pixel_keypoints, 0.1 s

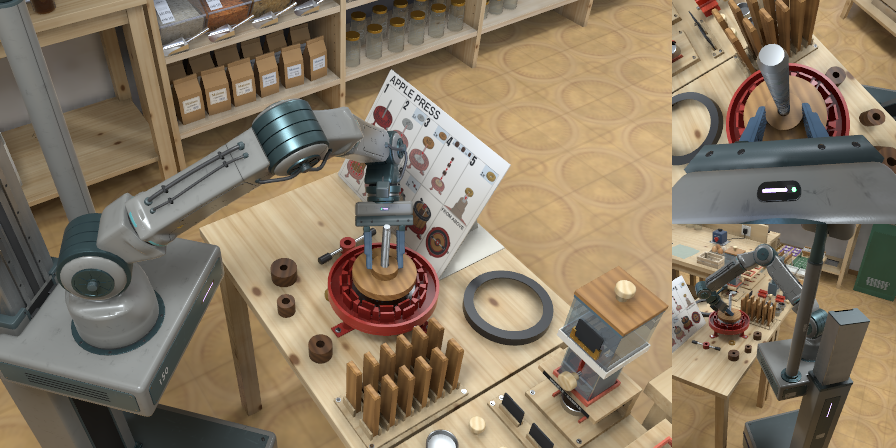R 96 76 1380, 2 100 4, -100 3 -2, 50. Base. Camera 1936, 0 -72 -70

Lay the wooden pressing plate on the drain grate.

R546473508562563508532563508 B500500500
